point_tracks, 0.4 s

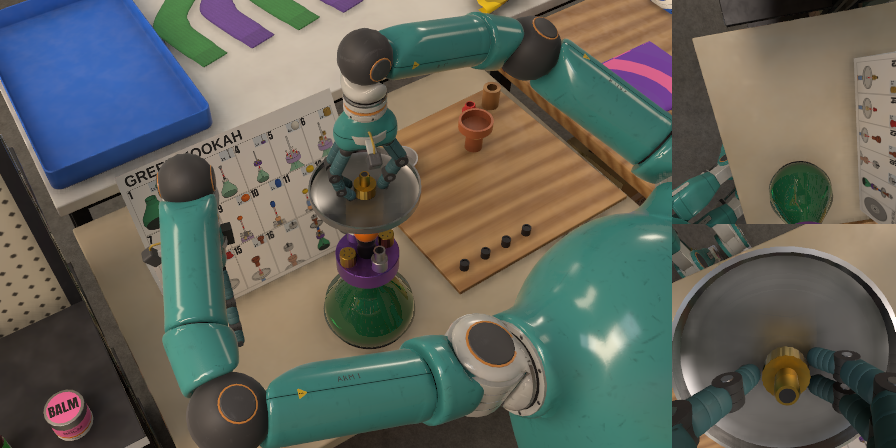R 45 -61 1205, 3 65 76, -98 17 -11, 35, tips 0 -27 145, 12 25 146, -12 26 146. L -176 98 1187, 5 64 76, -31 -72 63, 126, tips 0 102 126, 12 -100 130, -12 -103 128. Base. Camera 1231, -5 -64 -76
0: (364.3, 122.8, 1.114)
1: (382.5, 179.6, 1.208)
2: (346.8, 185.7, 1.202)
3: (0.000, -0.027, 0.145)
4: (0.012, 0.025, 0.146)
5: (-0.012, 0.026, 0.146)
10: (201.4, 238.1, 1.095)
11: (205.5, 252.7, 1.232)
12: (226.6, 328.8, 1.141)
13: (0.000, 0.102, 0.126)
14: (0.012, -0.100, 0.130)
15: (-0.012, -0.103, 0.128)
base: (0.000, 0.000, 0.000)

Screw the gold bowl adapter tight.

0: (364.1, 122.9, 1.112)
1: (380.6, 179.6, 1.206)
2: (349.1, 185.0, 1.201)
3: (0.000, -0.023, 0.145)
4: (0.012, 0.021, 0.146)
5: (-0.012, 0.022, 0.146)
10: (201.4, 238.0, 1.095)
11: (205.5, 252.6, 1.232)
12: (226.7, 328.7, 1.141)
13: (0.000, 0.102, 0.125)
14: (0.012, -0.102, 0.129)
